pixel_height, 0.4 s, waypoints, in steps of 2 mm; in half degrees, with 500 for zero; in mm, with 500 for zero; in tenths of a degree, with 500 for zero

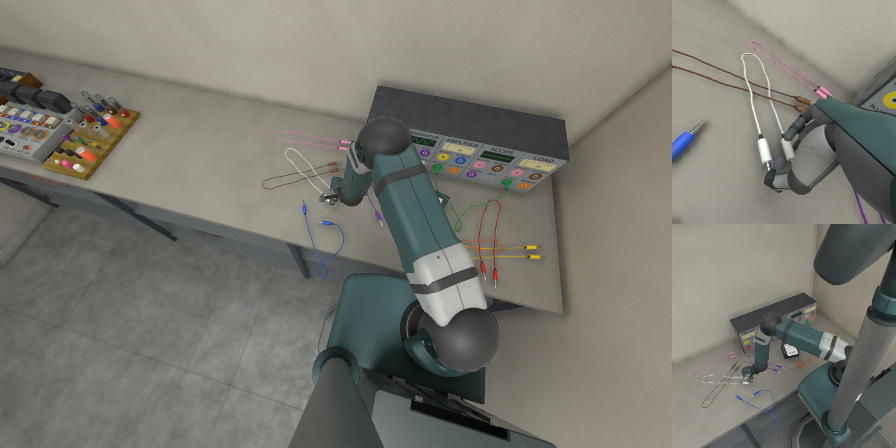R -19 898 532, -27 96 0, 0 0 100, 15, tips 17 26 106, 17 68 108, 6 43 74. Base. Camera 1778, 0 91 41, 100 0 0

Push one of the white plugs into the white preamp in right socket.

R335194439491526515499t500500500i500500500m500500500 B500500500
